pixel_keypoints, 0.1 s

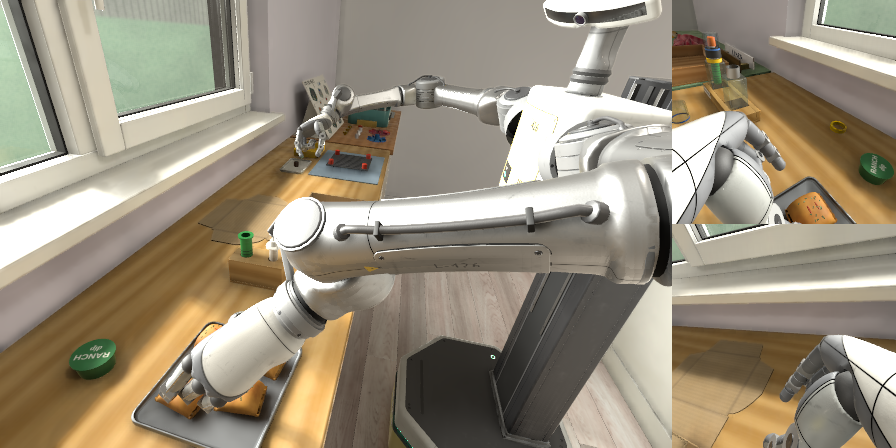R -86 -231 1112, 0 96 -27, -99 4 14, 23, tips 14 24 134, 16 78 136, 7 47 80, -11 44 71. L -166 176 418, -55 49 68, 55 -40 74, 39, tips 12 -13 134, 16 -89 135, 6 -47 80, -10 -44 71. Base. Camera 468, 7 -87 -48

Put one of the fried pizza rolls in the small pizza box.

R473345500478392501468394500t500500500i500499500m500500500r500500500 L396687482381696488338754476t500501500i500500500m500500500r500500500 B500500500
